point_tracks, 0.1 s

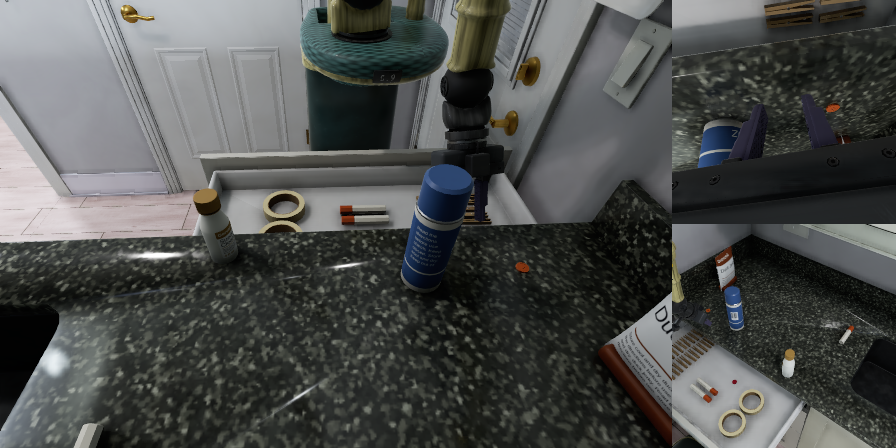R 236 -15 627, 11 95 28, 98 -15 12, 38. Camera 1411, 1 -71 -70
0: (465.7, 147.4, 0.593)
1: (450.8, 217.3, 0.624)
2: (481.0, 212.6, 0.630)

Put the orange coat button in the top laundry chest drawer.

0: (493.2, 160.7, 0.569)
1: (481.3, 233.9, 0.594)
2: (510.6, 226.7, 0.605)
